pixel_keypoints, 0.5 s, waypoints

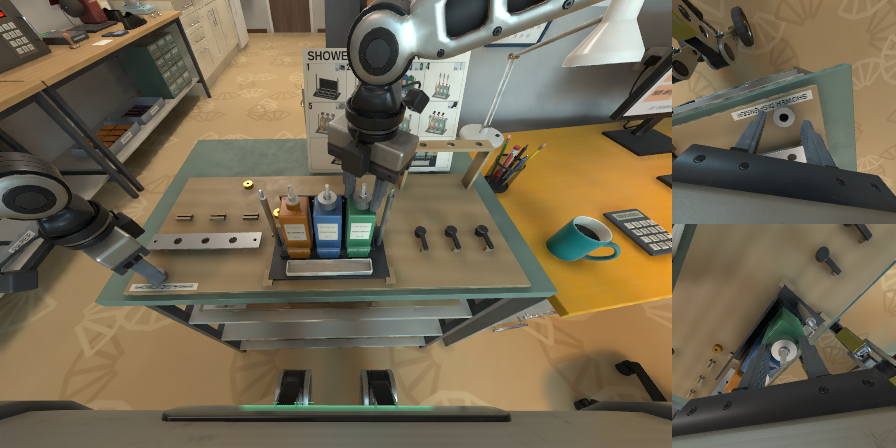R 45 -46 379, 0 61 79, 80 48 -36, 41. L -354 85 418, -1 61 79, -88 -38 29, 48. Base. Head 0 52. Camera 433, 0 -62 -79

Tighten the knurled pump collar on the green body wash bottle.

R535358500510466449541450551 L256510499 B500500500 E501500
